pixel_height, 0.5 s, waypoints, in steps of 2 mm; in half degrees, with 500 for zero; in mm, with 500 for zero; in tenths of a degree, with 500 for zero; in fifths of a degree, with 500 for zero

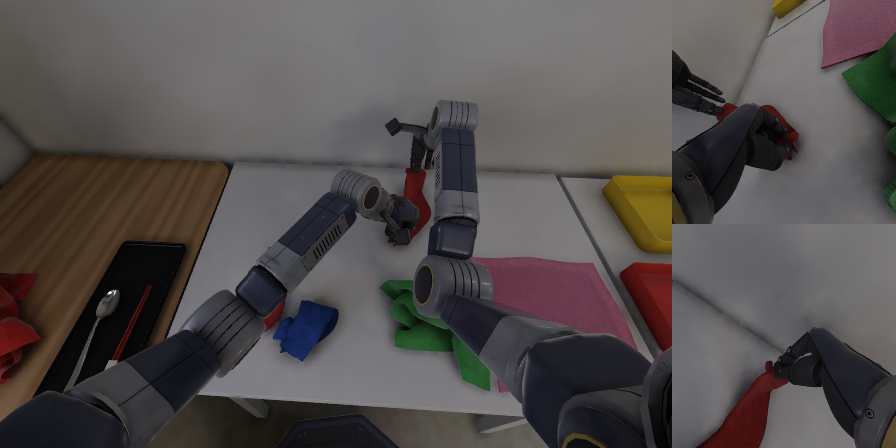R 203 536 611, 0 100 0, 7 0 100, 0, tips 15 41 126, 22 51 126, 9 52 127, -13 47 122, -28 49 109. L 143 596 432, 2 100 1, -85 3 -53, 0, tips 17 -45 121, 20 -60 125, 4 -56 124, -13 -55 122, -28 -57 110. Base. Head -6 52. Camera 1370, 0 78 62, 100 0 0

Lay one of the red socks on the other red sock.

R415165417500500500500t505541479i496477489m496486493r500500500l500500500 L397236387500500500500t503477488i500519493m501509497r500503500l500503499 B500500500
